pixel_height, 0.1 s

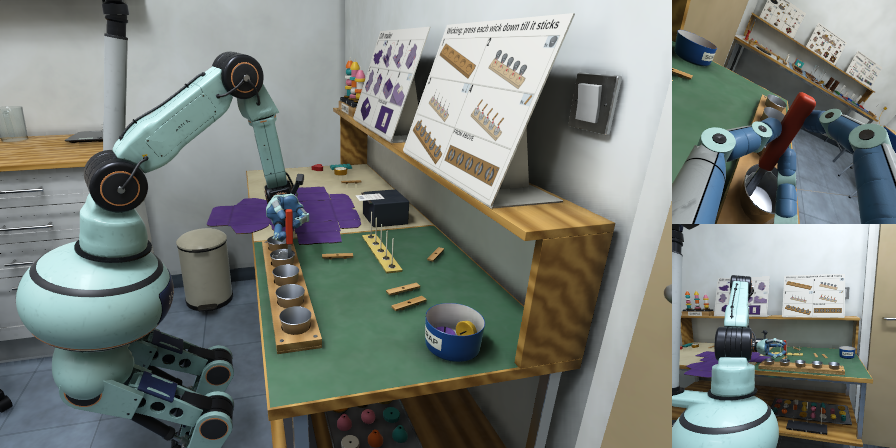R -112 391 965, 21 -3 -98, -98 0 -21, 27, tips 0 -11 147, 22 14 148, -22 16 148. Base. Camera 503, 0 38 93, 100 1 0

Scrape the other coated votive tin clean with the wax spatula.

R283221112500500500486t500519488i494486496m503485497 B500500500
